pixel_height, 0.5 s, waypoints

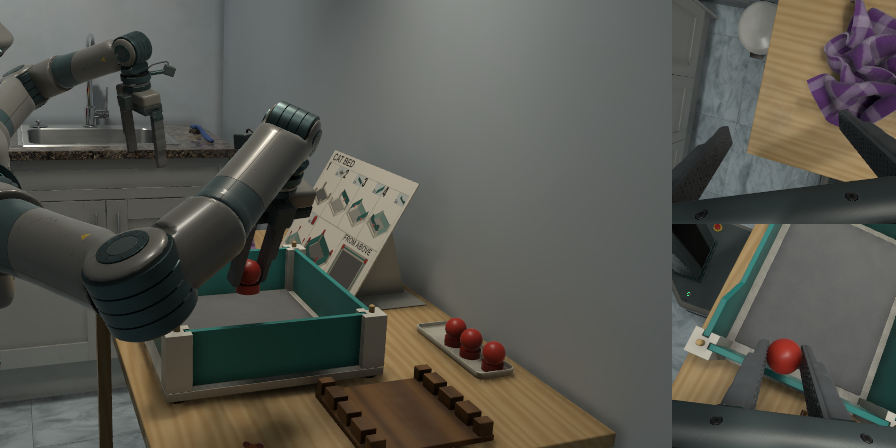R -118 381 1150, -24 92 32, 79 -1 62, 37. L -447 326 1873, 6 97 24, 68 13 -72, 128. Base. Camera 565, 1 25 97, 100 -5 0

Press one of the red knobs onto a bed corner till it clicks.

R175297163500472502463 L145153238500500500500 B500500500
